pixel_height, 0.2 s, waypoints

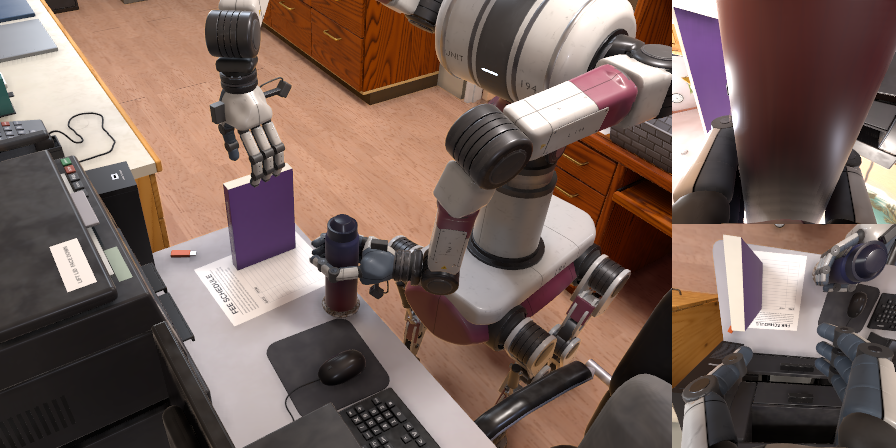R -147 619 938, 3 100 -2, 68 -3 -73, 74, tips 0 -47 145, 23 45 146, 0 46 147, -23 45 147. L -25 807 903, -98 1 17, -17 0 -98, 2, tips 0 12 141, 23 -7 142, 0 -7 142, -23 -7 143. Camera 929, 1 63 78, 100 -1 0

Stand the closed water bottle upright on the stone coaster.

R248161310500500500501t500500500i500501500m500500500r500500500 L317256120500500499498t500478489i500508498m500508498r500508497
